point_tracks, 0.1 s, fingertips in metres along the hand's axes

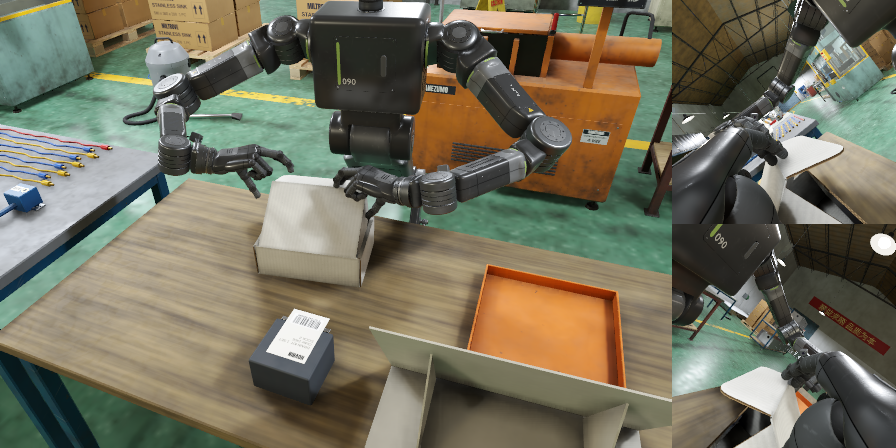R -149 -103 1158, 64 59 49, 76 -56 -32, 92, tips 14 -6 125, 24 101 125, 7 101 126, -10 41 66, -22 39 60. L 43 -58 1131, -49 45 75, 68 74 0, 84, tips 16 2 125, 24 -97 125, 6 -97 125, -10 -40 66, -21 -39 60. Base. Camera 778, -4 -81 -59
0: (232.7, 144.7, 1.100)
1: (254.0, 193.0, 1.176)
2: (288.5, 164.6, 1.140)
3 thumb: (0.014, -0.006, 0.125)
4 index: (0.024, 0.101, 0.125)
5 middle: (0.007, 0.101, 0.126)
6 ring: (-0.010, 0.041, 0.066)
7 little: (-0.022, 0.039, 0.060)
10: (383.8, 169.6, 1.041)
11: (369.5, 214.3, 1.131)
12: (338.7, 180.7, 1.131)
13 thumb: (0.016, 0.002, 0.125)
14 index: (0.024, -0.097, 0.125)
15 middle: (0.006, -0.097, 0.125)
16 ring: (-0.010, -0.040, 0.066)
17 little: (-0.021, -0.039, 0.060)
base: (0.000, 0.000, 0.000)

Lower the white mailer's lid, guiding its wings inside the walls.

0: (229.6, 130.1, 1.086)
1: (249.1, 180.2, 1.164)
2: (285.4, 153.9, 1.123)
3 thumb: (0.015, -0.007, 0.125)
5 middle: (0.006, 0.101, 0.125)
6 ring: (-0.010, 0.041, 0.065)
7 little: (-0.021, 0.039, 0.059)
10: (383.6, 169.8, 1.042)
11: (369.0, 214.0, 1.132)
12: (338.8, 181.1, 1.131)
13 thumb: (0.016, 0.000, 0.125)
17 little: (-0.021, -0.040, 0.060)
